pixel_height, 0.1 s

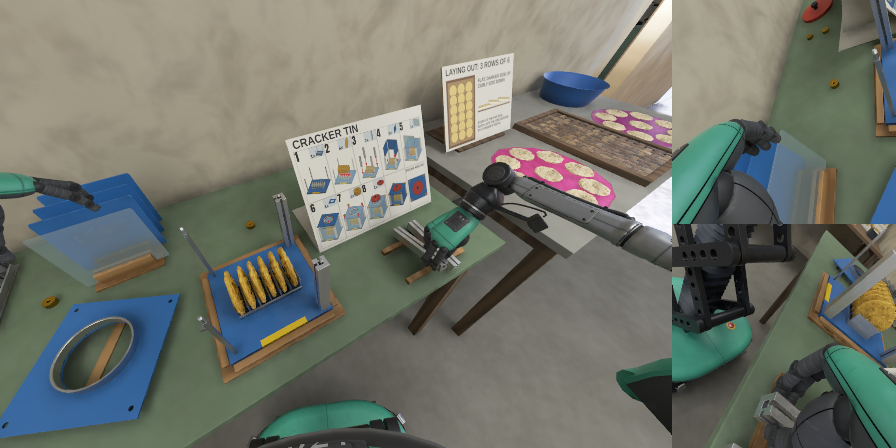R 253 488 326, 0 100 -1, -87 -1 -50, 20, tips 15 29 125, 24 63 126, 6 64 125, -10 40 59, -21 40 53. L -489 322 276, 0 100 0, -40 0 -92, 96, tips 15 18 120, 21 -111 121, 4 -112 122, -12 -113 118, -28 -110 98. Base. Head -7 42. Camera 545, 1 74 67, 100 -1 0

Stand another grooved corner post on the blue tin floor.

R436247089500500500485t500509498i499495499m500497499r500501499l500500499 L053228223t500500500r500500500l500500500 B500500500 E500499
